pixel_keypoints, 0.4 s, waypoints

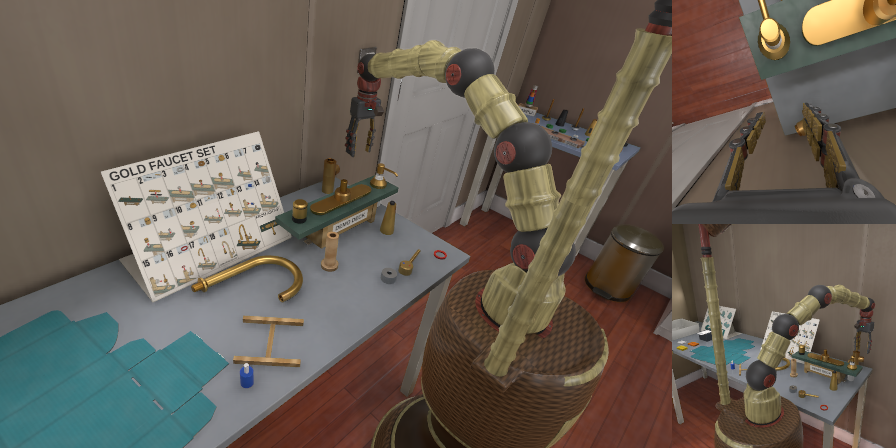R 84 -268 1485, -9 81 58, -86 23 -45, 62. Base. Camera 818, 9 -81 -57

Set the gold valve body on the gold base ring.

R498342517506390510484391521
